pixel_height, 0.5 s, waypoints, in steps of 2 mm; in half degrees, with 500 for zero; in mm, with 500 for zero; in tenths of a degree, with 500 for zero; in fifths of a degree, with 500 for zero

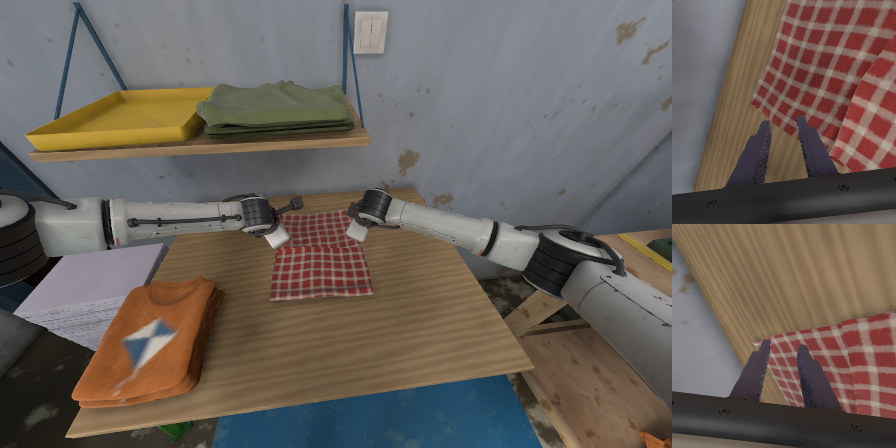R 62 485 526, -7 76 64, -43 56 -71, 36. L -175 486 501, -6 77 64, 57 55 -61, 35. Base. Head -6 43. Camera 1379, 0 68 73, 100 0 0

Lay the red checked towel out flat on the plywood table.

R352215447503540540501 L279220447510461461503 B500500500
